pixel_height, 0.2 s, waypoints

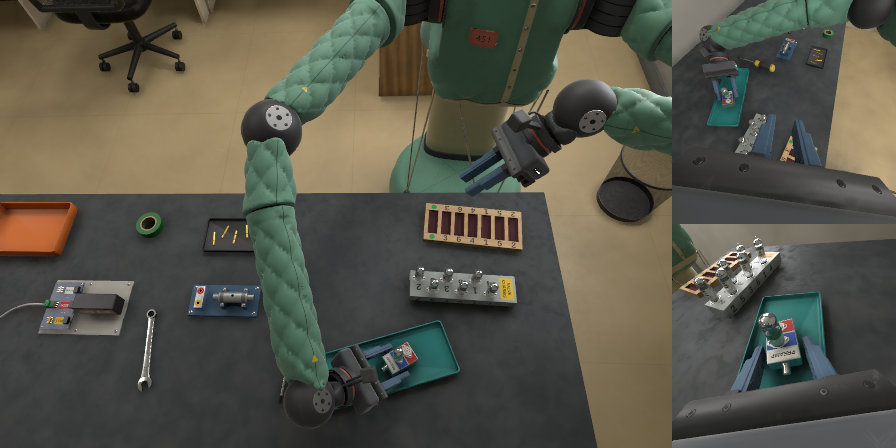R 42 934 202, 73 54 41, 49 0 -87, 52. L 188 692 463, -74 65 -18, -12 14 98, 24. Camera 954, -7 87 49, 100 8 0

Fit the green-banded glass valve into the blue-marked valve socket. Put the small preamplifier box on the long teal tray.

R391362025500500500500 L470181262
